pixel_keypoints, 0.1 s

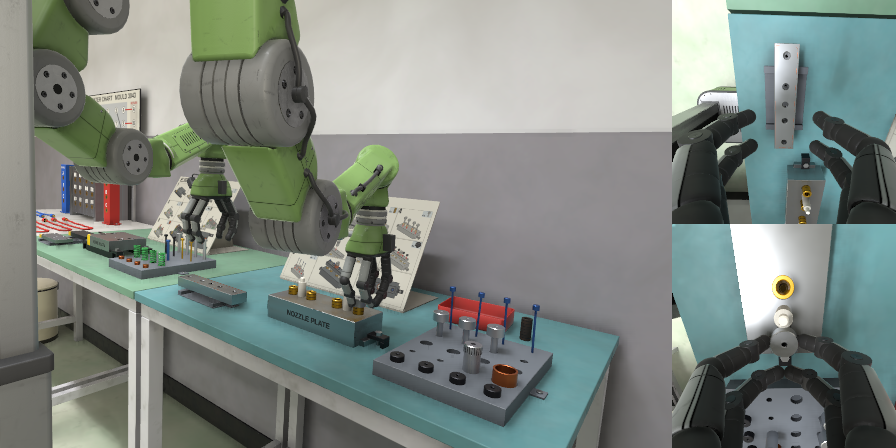R 59 148 851, -5 99 10, 63 -5 78, 26, tips 18 -21 146, 18 22 147, -18 7 143, -18 -8 143. L -302 28 1053, -6 99 12, 62 -6 78, 60, tips 18 38 147, 18 -38 147, -18 -38 147, -18 38 147. Base. Camera 299, 6 -99 -12

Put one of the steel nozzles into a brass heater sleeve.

R533521500521616497536608503t500495500i500504500m500508501r500493501 L376441500389514503359518497t500500500i500500501m500500501r500500501
